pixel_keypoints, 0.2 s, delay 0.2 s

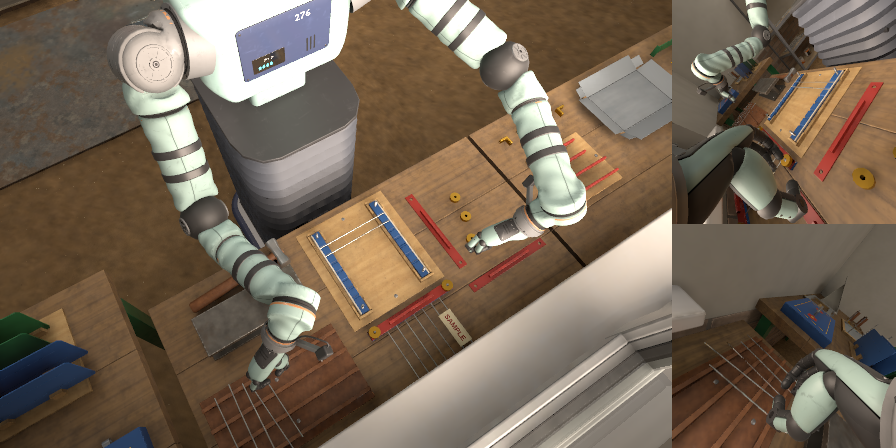R -120 294 856, 11 54 83, -80 55 -25, 4, tips 14 27 90, 15 52 92, 6 36 62. L 321 50 975, 0 43 90, 94 -30 14, 19, tips 14 -17 91, 14 -61 92, 5 -36 62. Base. Camera 1001, 0 -43 -90

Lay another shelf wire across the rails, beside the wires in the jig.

R420723548440742542428755541t500499500i500500500m500500500 L664498500652530500638536501t500501500i500500500m500500500 B500500500
